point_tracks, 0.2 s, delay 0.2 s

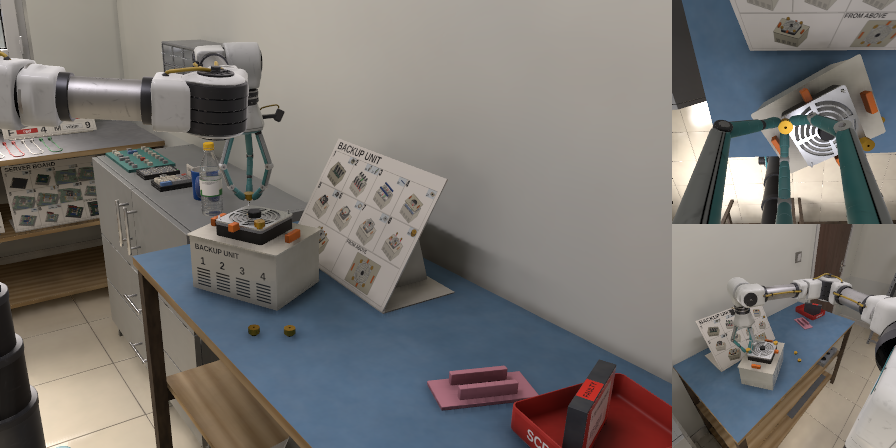R -195 -67 1490, -1 94 35, 2 35 -94, 15, tips 0 -12 198, 14 8 198, -12 8 198. Base. Camera 1463, 1 -94 -35
0: (245.3, 140.5, 1.448)
1: (248.4, 190.7, 1.506)
2: (246.7, 195.6, 1.473)
3: (0.000, -0.012, 0.198)
4: (0.014, 0.008, 0.198)
5: (-0.012, 0.008, 0.198)
base: (0.000, 0.000, 0.000)

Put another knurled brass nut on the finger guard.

0: (245.5, 144.1, 1.450)
1: (248.2, 195.1, 1.501)
2: (247.2, 198.0, 1.482)
3: (0.001, -0.001, 0.195)
4: (-0.005, -0.002, 0.190)
5: (0.005, 0.001, 0.192)
